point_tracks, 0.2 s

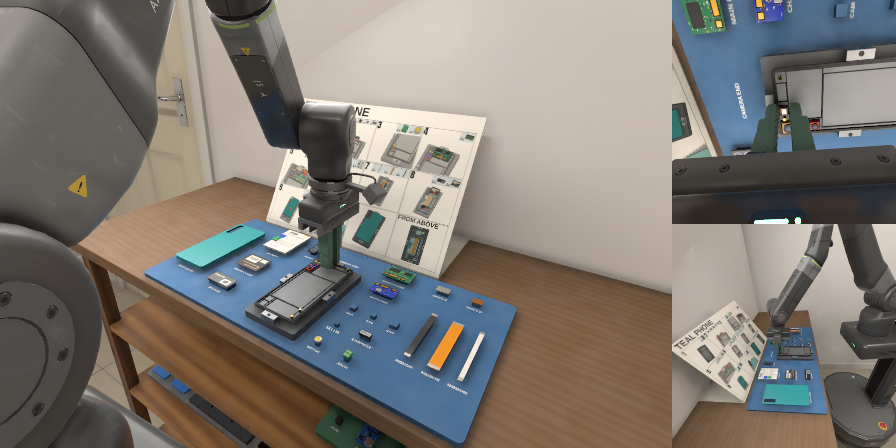R -10 60 667, -1 90 43, -57 35 -74, 12. Camera 384, 1 -90 -43
0: (329.2, 193.2, 0.615)
1: (334.3, 253.6, 0.679)
2: (323.7, 261.3, 0.655)

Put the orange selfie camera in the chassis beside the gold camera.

0: (330.2, 188.2, 0.610)
1: (336.8, 248.4, 0.677)
2: (322.8, 258.4, 0.646)
